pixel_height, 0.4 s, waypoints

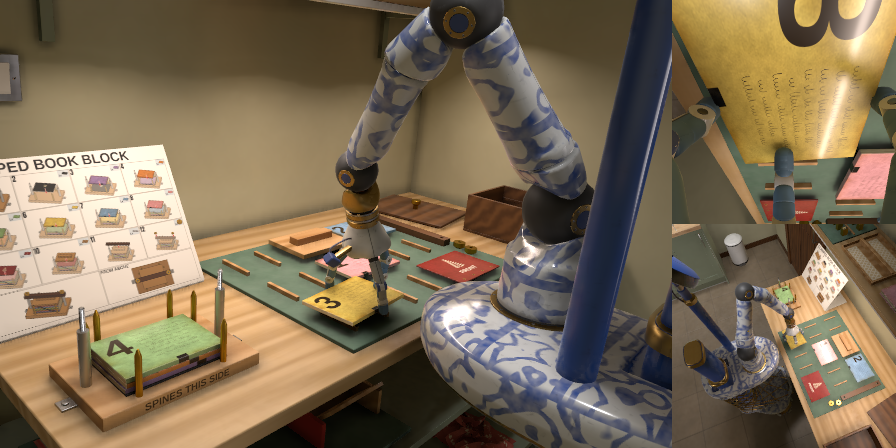R 105 452 1023, 21 96 21, -27 -15 95, 95, tips 0 -67 147, 73 42 144, -13 7 146. Base. Camera 508, 2 31 95, 100 -8 0

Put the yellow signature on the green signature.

R372270090500500500485t500509501i491488504m500500500 B500500500
